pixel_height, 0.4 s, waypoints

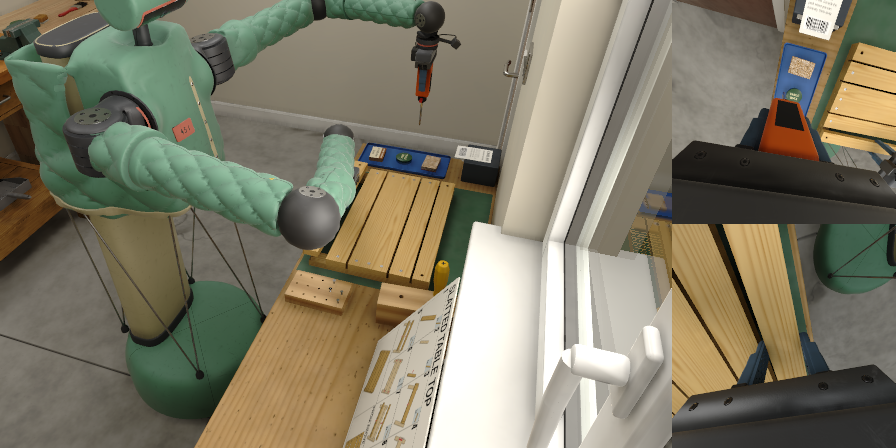R 7 952 1250, 0 100 0, -94 0 34, 43. L 278 738 1583, 2 100 -1, -32 0 -95, 42. Base. Camera 1009, 0 64 77, 100 0 0

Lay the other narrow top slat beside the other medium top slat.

R338205041500497500490 L423083271500500500491 B501501500
